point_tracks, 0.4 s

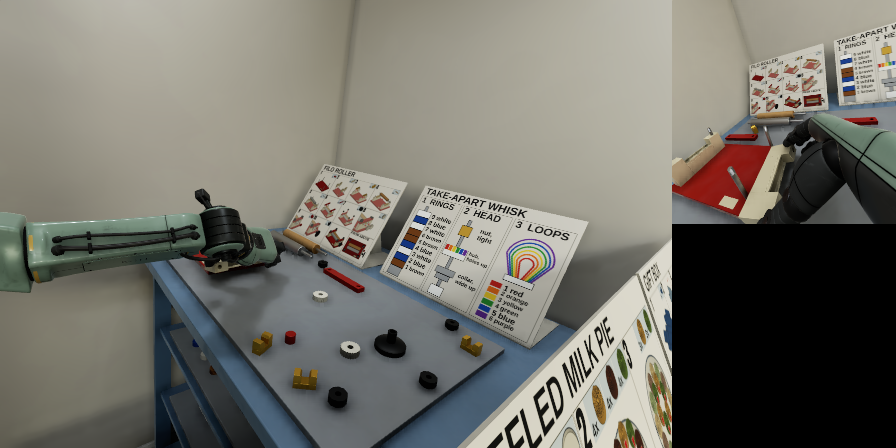R -232 76 792, -56 41 72, 75 -12 65, 115, tips 19 -11 147, 28 120 150, 5 136 141, -16 125 145. Base. Camera 370, 13 -96 -25
0: (257.3, 235.5, 0.706)
1: (209.3, 260.6, 0.748)
2: (262.8, 250.1, 0.837)
3: (0.019, -0.011, 0.147)
4: (0.028, 0.120, 0.150)
5: (0.005, 0.136, 0.141)
6: (-0.016, 0.125, 0.145)
base: (0.000, 0.000, 0.000)

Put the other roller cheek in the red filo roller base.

0: (261.4, 213.7, 0.700)
1: (227.0, 250.2, 0.750)
2: (258.0, 229.0, 0.820)
3: (0.020, 0.010, 0.151)
4: (0.027, 0.105, 0.150)
5: (0.005, 0.132, 0.144)
6: (-0.016, 0.122, 0.145)
base: (0.000, 0.000, -0.001)
